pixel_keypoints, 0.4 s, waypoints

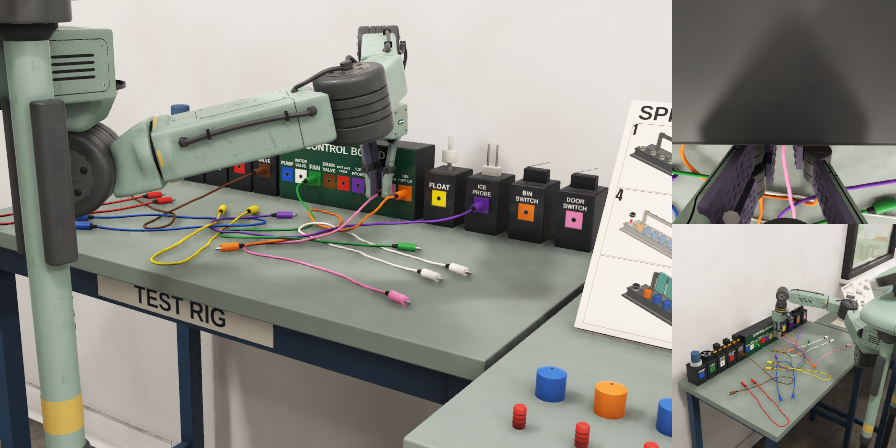R 79 -66 1507, 3 95 32, 82 16 -54, 11. Base. Camera 394, 1 -96 -26

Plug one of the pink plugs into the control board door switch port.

R542343500533441502554446498 B500500500
